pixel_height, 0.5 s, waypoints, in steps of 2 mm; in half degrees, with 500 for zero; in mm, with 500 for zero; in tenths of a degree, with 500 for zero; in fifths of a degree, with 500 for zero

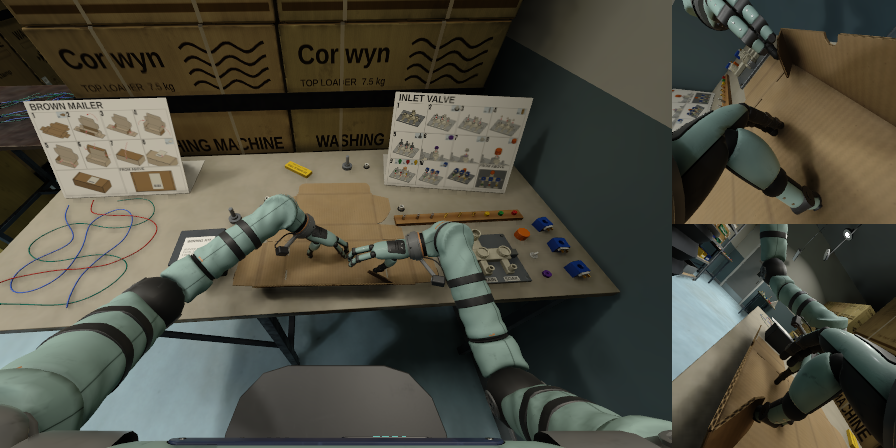R 69 526 299, -52 85 1, -85 -52 2, 61, tips 11 2 104, 18 75 105, 4 76 106. L -24 587 370, 3 100 1, -100 3 -2, 81, tips 13 8 103, 18 -89 104, 3 -90 106. Base. Head 0 49. Camera 1481, 0 77 64, 100 0 0

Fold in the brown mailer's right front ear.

R363257488500500501498t501502501i500500500m500500500 L326256441499501503489t500497501m502507502
